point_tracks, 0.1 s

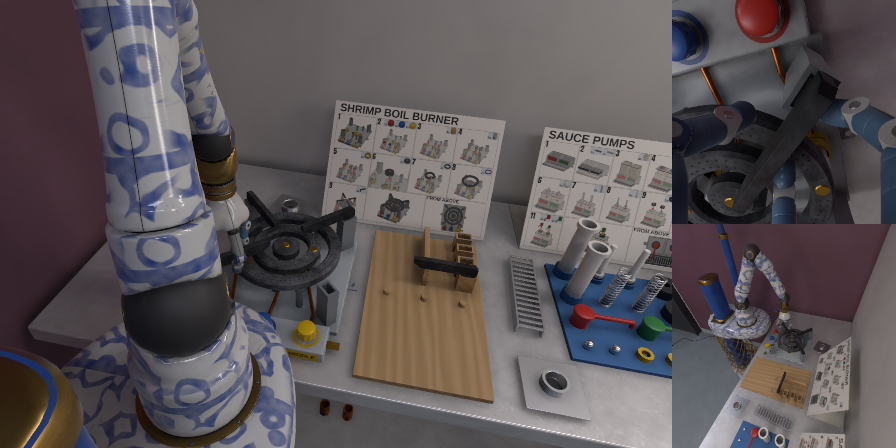R -206 65 834, -3 80 60, -56 -51 65, 50, tips 0 -31 146, 31 19 147, -27 16 147. Base. Camera 701, 6 -78 -62
0: (220.7, 205.1, 0.762)
1: (236.2, 266.7, 0.811)
2: (221.7, 246.6, 0.857)
3: (0.000, -0.031, 0.146)
4: (0.031, 0.019, 0.147)
5: (-0.027, 0.016, 0.147)
base: (0.000, 0.000, 0.000)

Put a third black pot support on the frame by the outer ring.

0: (220.9, 204.6, 0.760)
1: (236.0, 265.7, 0.810)
2: (222.3, 246.8, 0.853)
4: (0.028, 0.016, 0.147)
5: (-0.026, 0.015, 0.147)
